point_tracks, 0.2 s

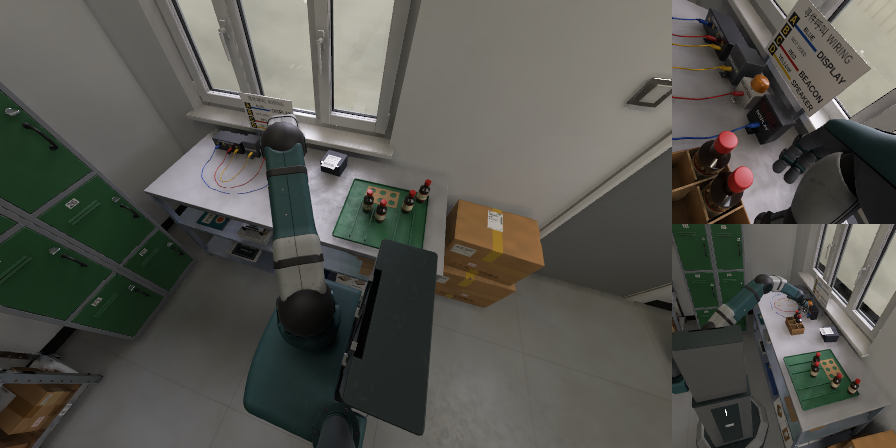R -207 -291 1042, 0 58 82, -18 -80 57, 42, tips 15 18 124, 24 76 126, 6 75 125. Base. Head -72 54. Camera 1606, 0 -58 -81
0: (285.9, 137.4, 0.944)
1: (291.0, 164.8, 1.024)
2: (290.1, 156.2, 1.060)
3: (0.015, 0.018, 0.124)
4: (0.024, 0.076, 0.126)
5: (0.006, 0.075, 0.125)
base: (0.000, 0.000, 0.000)
head: (-1.248, 0.949)

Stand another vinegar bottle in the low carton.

0: (298.4, 139.6, 0.929)
1: (302.1, 167.2, 1.009)
2: (301.7, 158.3, 1.045)
4: (0.024, 0.076, 0.125)
5: (0.006, 0.076, 0.125)
